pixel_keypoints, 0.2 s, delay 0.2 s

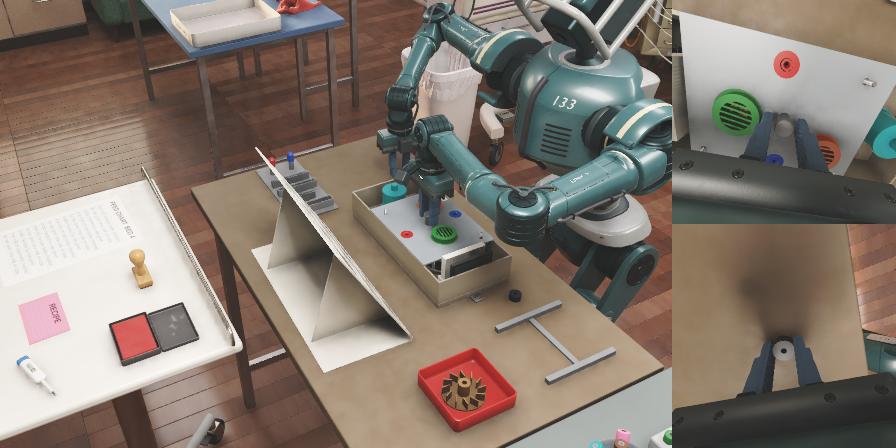R 167 -142 1872, 3 81 59, 95 -21 24, 24. L 204 -19 1558, 3 81 59, -43 -52 74, 28. Base. Camera 1008, -4 -81 -59

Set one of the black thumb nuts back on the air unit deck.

R563359500558420501565417499 L593409496584470497598489494 B500500500
